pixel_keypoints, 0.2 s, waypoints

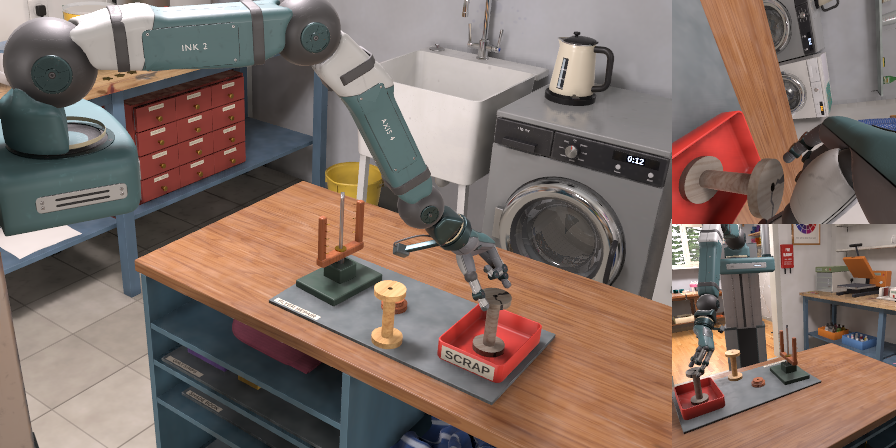R 282 120 1424, 43 90 9, 58 -35 74, 52, tips 15 1 124, 15 92 126, 6 43 74. Camera 867, 3 -89 -45

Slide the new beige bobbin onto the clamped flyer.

R631487491651590492666567490t500500500i500500500m500500499
